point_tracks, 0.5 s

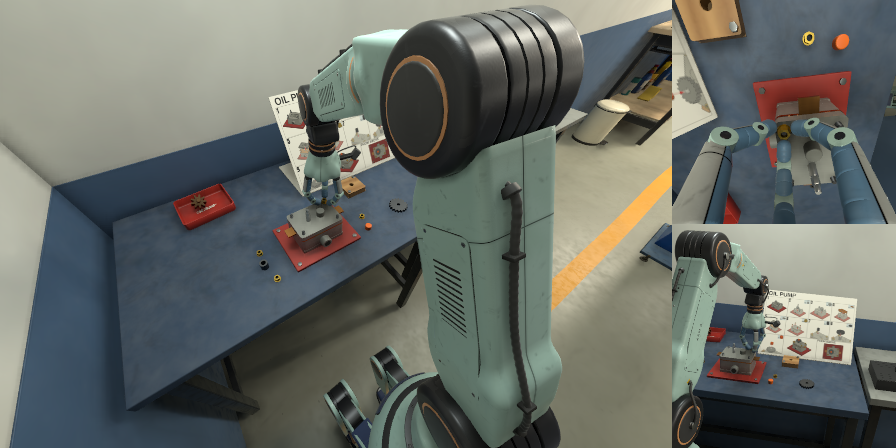R -33 -70 668, -1 66 76, -6 75 -65, 20, tips 0 -18 146, 15 9 146, -15 9 147. Camera 554, 0 -65 -76
0: (321.7, 160.0, 0.577)
1: (323.7, 192.5, 0.681)
2: (322.3, 202.5, 0.655)
3: (0.000, -0.018, 0.146)
4: (0.015, 0.009, 0.146)
5: (-0.015, 0.009, 0.147)

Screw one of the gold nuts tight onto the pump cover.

0: (321.7, 160.2, 0.578)
1: (323.9, 193.7, 0.679)
2: (322.1, 201.5, 0.658)
3: (0.000, -0.014, 0.147)
4: (0.012, 0.007, 0.147)
5: (-0.010, 0.006, 0.147)
